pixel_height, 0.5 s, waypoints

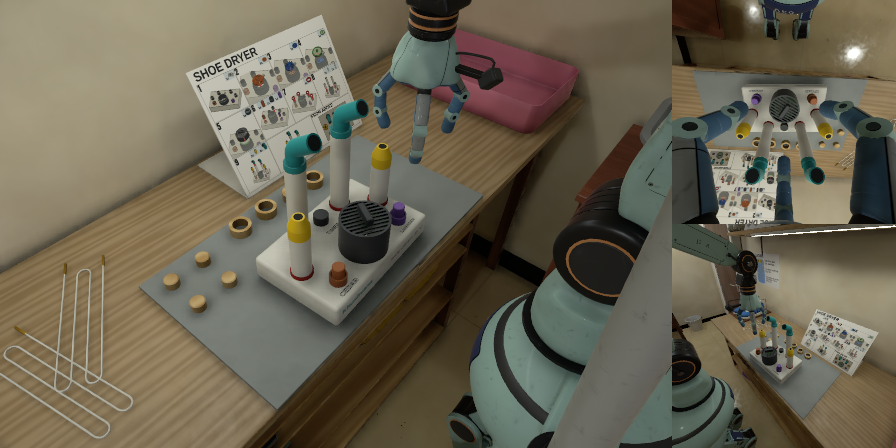R 120 403 602, 0 100 0, -92 0 -38, 90, tips 0 -53 146, 46 26 147, -46 26 146. Base. Camera 756, 0 70 71, 100 -1 0

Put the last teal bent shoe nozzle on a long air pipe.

done
